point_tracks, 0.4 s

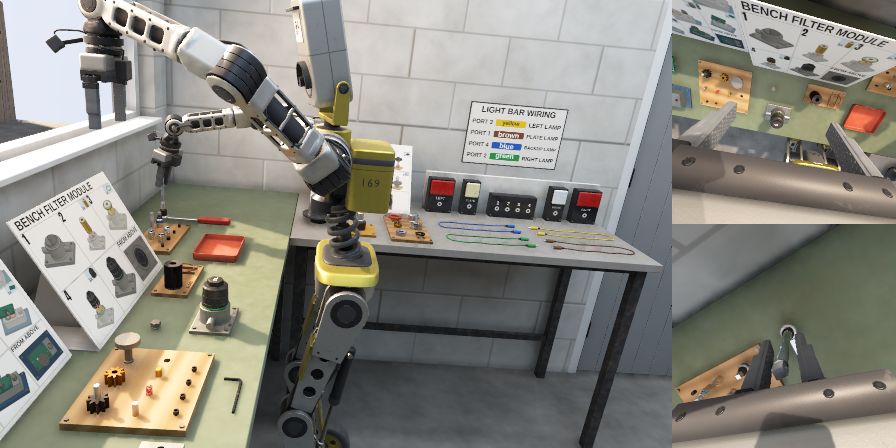R -602 -145 1725, -33 87 37, 25 -29 92, 27. L -448 -207 982, -9 94 32, -2 -32 95, 110. Base. Camera 605, 9 -94 -32
0: (168.1, 148.9, 1.681)
1: (156.9, 182.4, 1.703)
2: (164.8, 179.5, 1.747)
10: (103.6, 53.6, 0.943)
11: (120.2, 113.9, 1.043)
12: (92.8, 122.1, 0.920)
base: (0.000, 0.000, 0.000)

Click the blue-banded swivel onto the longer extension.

0: (174.3, 144.0, 1.663)
1: (163.1, 178.1, 1.685)
2: (170.9, 175.2, 1.728)
10: (103.6, 53.7, 0.944)
11: (120.1, 114.0, 1.043)
12: (92.8, 122.1, 0.920)
